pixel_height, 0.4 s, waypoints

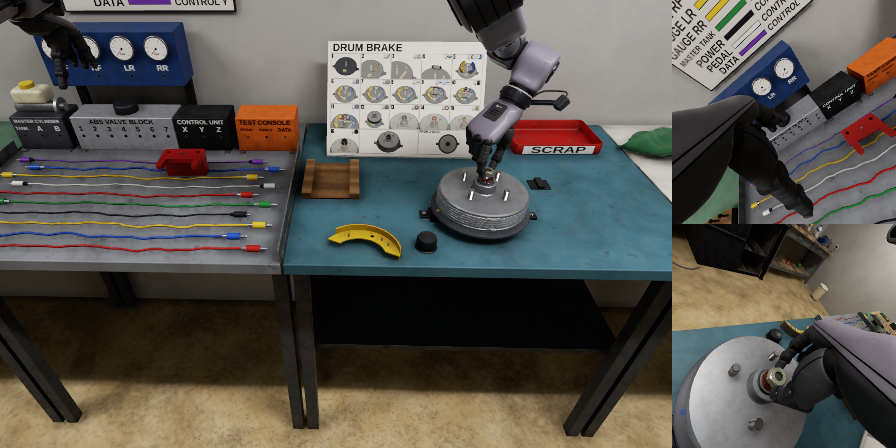R 315 509 820, 0 100 0, -83 0 -55, 12, tips 14 28 124, 22 65 126, 5 45 63, -12 43 56, -28 40 51. L -544 334 927, 0 100 0, -1 0 -100, 96, tips 15 12 123, 26 -105 124, 5 -106 125, -16 -106 122, -40 -102 103. Base. Camera 635, -1 63 78, 100 1 0

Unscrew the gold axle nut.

R486168125500570500509t501493500i501506500m500499506r500498505l500499504 L075072300 B500500500
